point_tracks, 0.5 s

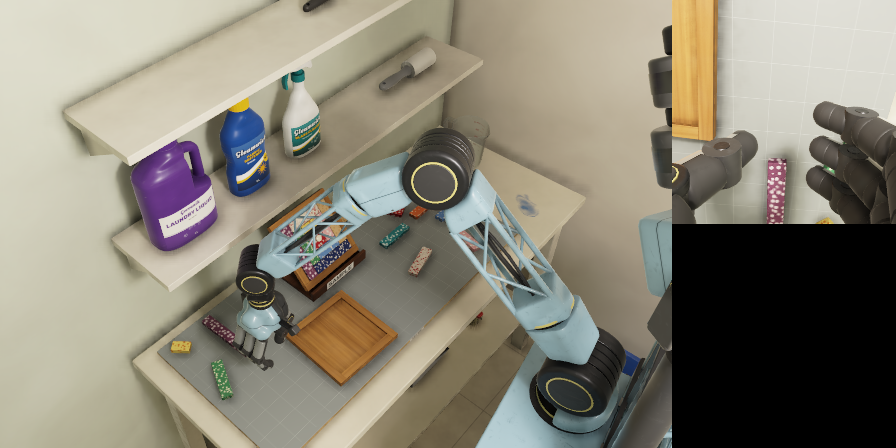R -160 290 1619, 2 70 71, -65 55 -52, 42, tips 0 -34 176, 30 31 178, 0 31 178, -30 31 178. Base. Camera 1494, -3 -70 -71
0: (263.2, 314.2, 1.533)
1: (277.2, 336.4, 1.635)
2: (258.9, 353.1, 1.602)
3: (0.000, -0.034, 0.176)
4: (0.030, 0.031, 0.178)
5: (0.000, 0.031, 0.178)
6: (-0.030, 0.031, 0.178)
base: (0.000, 0.000, 0.000)

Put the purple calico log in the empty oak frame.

0: (265.0, 325.6, 1.564)
1: (278.6, 346.6, 1.665)
2: (260.8, 363.2, 1.633)
3: (0.000, -0.033, 0.176)
4: (0.030, 0.032, 0.179)
5: (0.000, 0.032, 0.179)
6: (-0.030, 0.032, 0.179)
